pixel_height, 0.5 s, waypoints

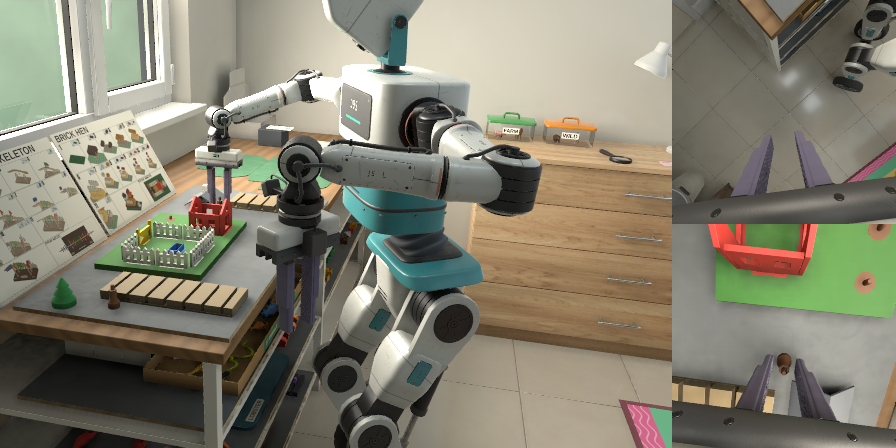R -319 600 1789, 0 100 0, -98 0 19, 34. L -38 482 881, 0 100 0, 71 -1 70, 34. Base. Camera 641, 2 34 94, 100 -5 0

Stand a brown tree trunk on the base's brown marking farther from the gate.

R219202041500500499466 B500500500
